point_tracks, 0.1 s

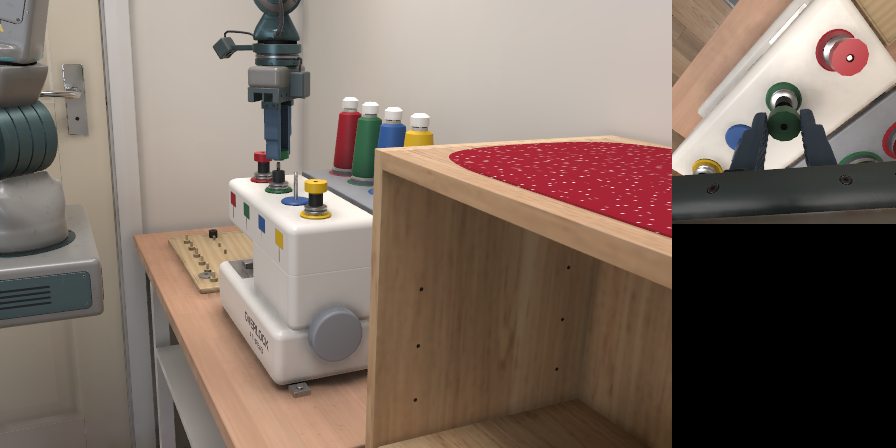R -85 -111 1014, -1 96 27, 29 -26 92, 28. Camera 1160, 2 -96 -27
0: (276.6, 65.0, 0.981)
1: (271.3, 150.6, 0.992)
2: (283.2, 145.5, 1.036)

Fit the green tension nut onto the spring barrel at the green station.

0: (276.5, 69.3, 0.983)
1: (274.8, 153.2, 1.006)
2: (279.9, 150.9, 1.025)
